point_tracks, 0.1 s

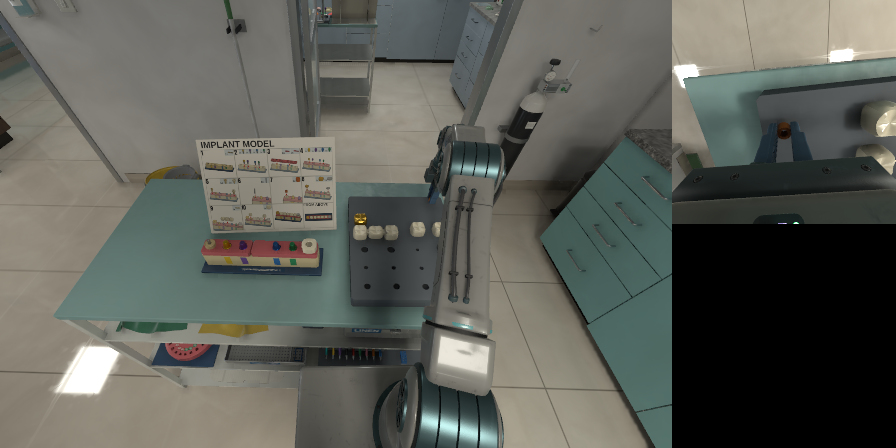R 329 -90 972, -1 67 74, -3 74 -67, 17. Base. Camera 736, 0 -66 -75
0: (441.2, 168.5, 0.882)
1: (429.9, 193.3, 0.984)
2: (432.0, 200.6, 0.959)
base: (0.000, 0.000, 0.000)

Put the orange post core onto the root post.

0: (443.8, 156.2, 0.845)
1: (432.3, 184.9, 0.941)
2: (433.5, 188.9, 0.928)
